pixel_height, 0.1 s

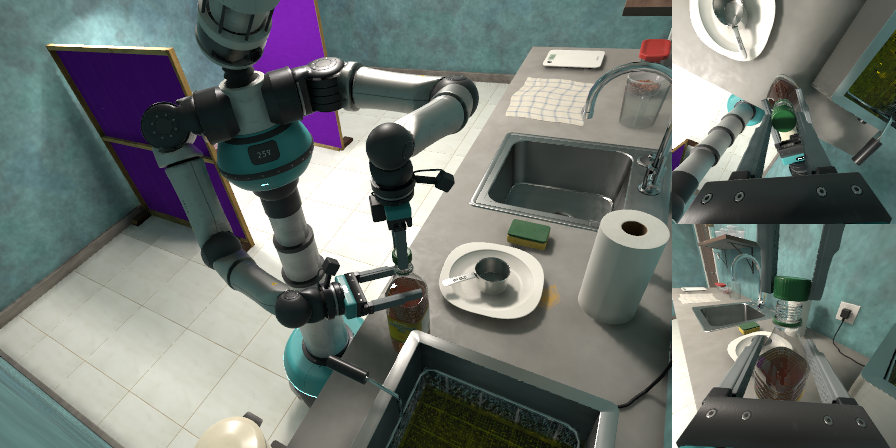R 28 649 558, 95 15 28, 29 -1 -96, 61. L 20 567 555, 0 100 0, 7 0 -100, 35. Camera 861, -11 65 75, 98 17 0

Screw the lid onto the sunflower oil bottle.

R407280211500500500493 L399253293500500500465
